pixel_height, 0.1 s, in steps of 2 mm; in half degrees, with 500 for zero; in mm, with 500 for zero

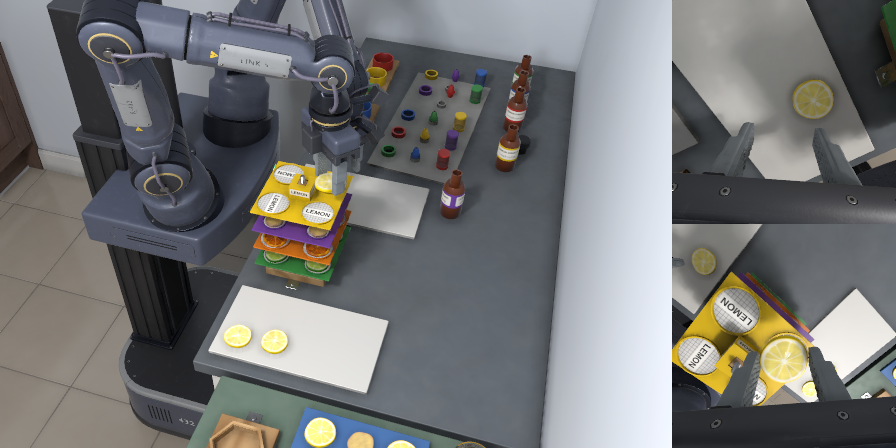R 2 778 910, 0 100 0, 52 0 -85, 47. L 32 953 1137, 0 100 0, -79 0 -61, 57. Camera 1876, 1 70 72, 100 -2 0

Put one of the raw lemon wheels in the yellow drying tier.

R333166542500500500498 L342170462
